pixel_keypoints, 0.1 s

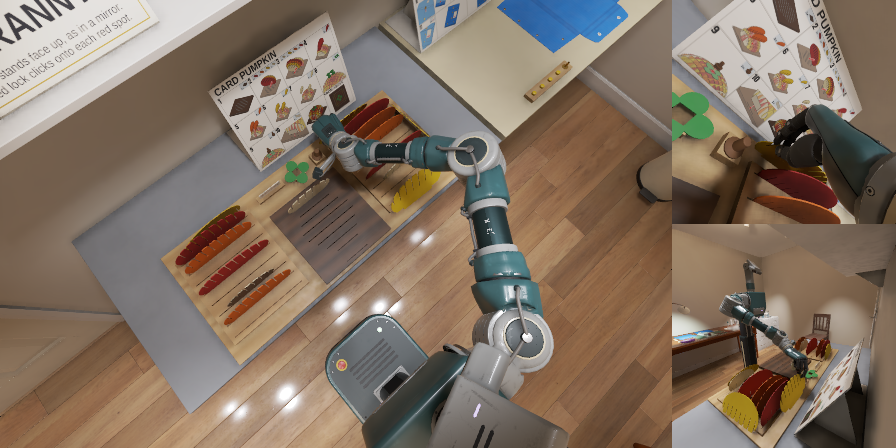R -33 -274 1104, 4 -12 99, -64 -76 -7, 0, tips 14 42 124, 24 53 125, 6 54 125, -10 41 59, -21 39 53. Base. Camera 1082, 1 -28 -96

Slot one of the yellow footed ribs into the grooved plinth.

R486347460t503519492i497490496m499491495r500500499l500501499
